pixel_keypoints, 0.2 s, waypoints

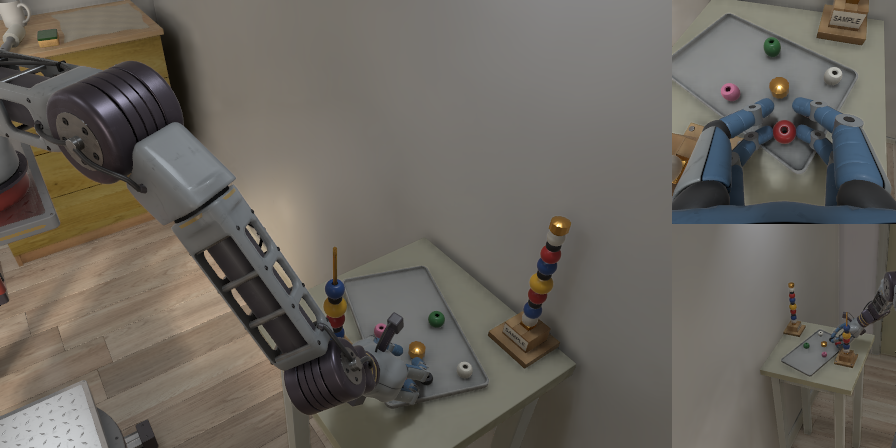R 105 231 878, 47 18 86, 76 41 -50, 19, tips 18 -18 146, 18 17 145, -18 22 146, -18 -21 146. Camera 761, 0 -78 -62

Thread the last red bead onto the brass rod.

R533717500556704497572719503t500504499i500494498m500492498r500508498
